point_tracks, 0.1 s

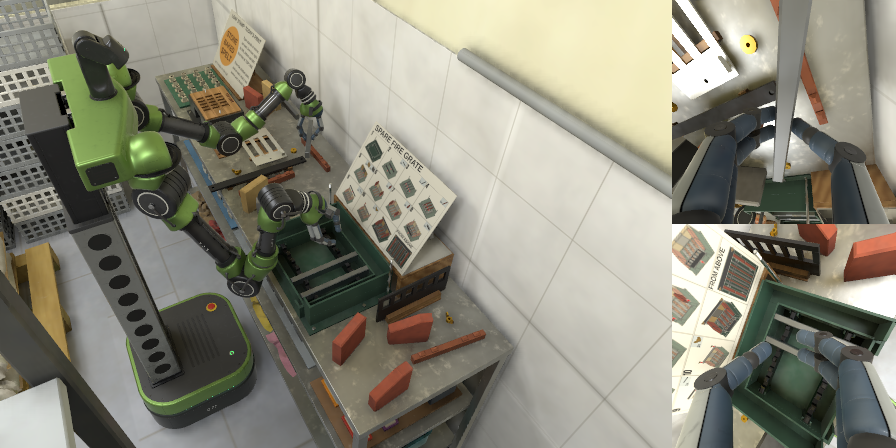R -8 29 1394, 49 63 61, -52 77 -37, 27, tips 0 -22 145, 12 22 147, -12 22 147. L -107 -353 1935, -10 83 55, 99 10 4, 12, tips 0 15 145, 12 -14 147, -12 -15 146. Base. Camera 1247, 1 -70 -71
0: (310.6, 206.3, 1.322)
1: (336.5, 226.8, 1.403)
2: (328.0, 239.4, 1.386)
3: (0.000, -0.022, 0.145)
4: (0.012, 0.022, 0.147)
5: (-0.012, 0.022, 0.147)
10: (310.5, 106.4, 1.869)
11: (312.3, 135.6, 1.936)
12: (304.3, 134.7, 1.935)
13: (0.000, 0.015, 0.145)
14: (0.012, -0.014, 0.147)
15: (-0.012, -0.015, 0.146)
base: (0.000, 0.000, 0.000)

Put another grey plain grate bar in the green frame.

0: (310.5, 206.5, 1.321)
1: (336.4, 227.0, 1.403)
2: (327.9, 239.5, 1.385)
4: (0.012, 0.023, 0.146)
5: (-0.012, 0.023, 0.146)
10: (312.2, 114.8, 1.830)
11: (311.2, 144.1, 1.896)
12: (306.3, 143.0, 1.897)
13: (0.000, -0.006, 0.135)
14: (0.012, 0.003, 0.139)
15: (-0.012, 0.001, 0.140)
